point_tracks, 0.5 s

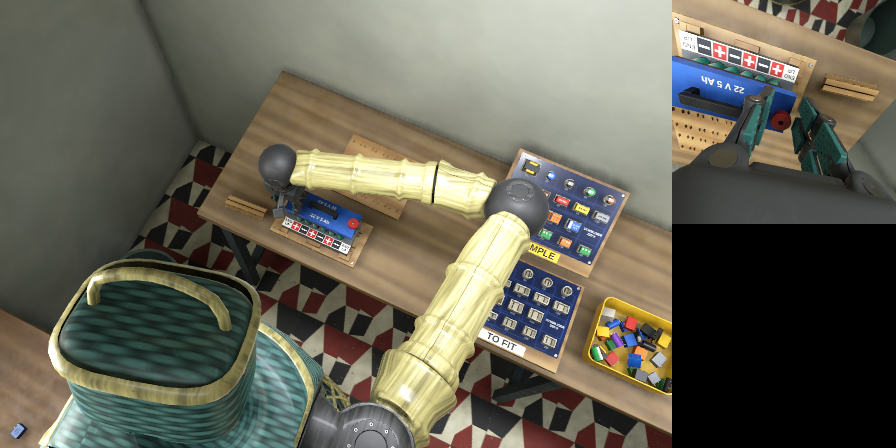R -110 -59 1456, 4 27 96, -90 -41 15, 34. Base. Camera 2269, 1 -35 -94
0: (284.2, 182.2, 1.341)
1: (299.9, 203.3, 1.452)
2: (280.1, 194.4, 1.460)
base: (0.000, 0.000, 0.000)

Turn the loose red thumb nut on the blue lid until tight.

0: (289.7, 172.4, 1.347)
1: (303.8, 195.0, 1.458)
2: (282.0, 191.4, 1.461)
